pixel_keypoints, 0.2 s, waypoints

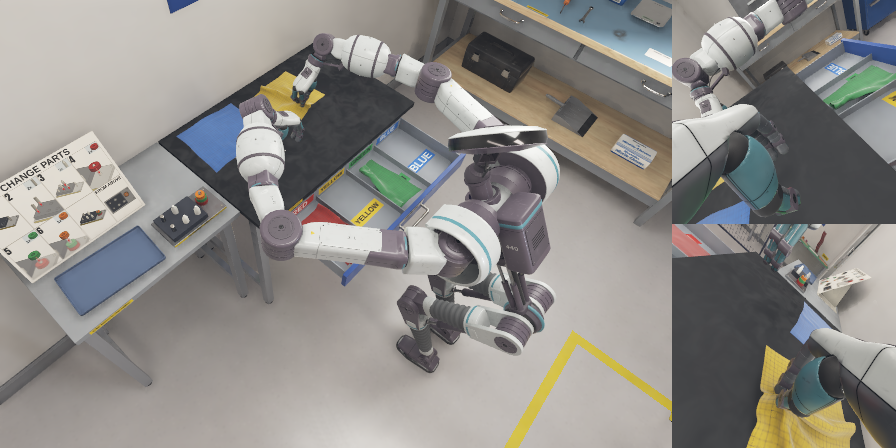R -141 -514 1854, -17 45 88, -66 61 -44, 0, tips 20 50 154, 29 65 156, 5 56 152. L -174 -302 1630, -6 53 85, -66 62 -43, 57, tips 22 -19 153, 30 -97 155, 6 -97 155. Base. Camera 2158, 7 -54 -84

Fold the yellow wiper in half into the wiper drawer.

R472288497471319497468322496t505532486i500476490m501495497 L451342500444386499461368502t500500500i500500500m500500500 B500500500
